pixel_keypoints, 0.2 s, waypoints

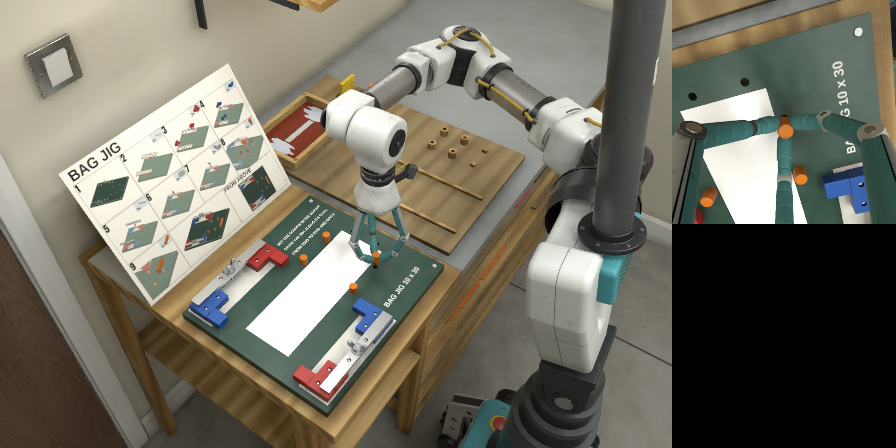R 77 60 1240, 3 70 71, 15 70 -69, 11, tips 0 -11 199, 11 6 199, -10 6 199. Base. Camera 1004, -1 -68 -73

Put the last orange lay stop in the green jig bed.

R539482505538542501540553507t500510497i485492494m513492495 B500500500
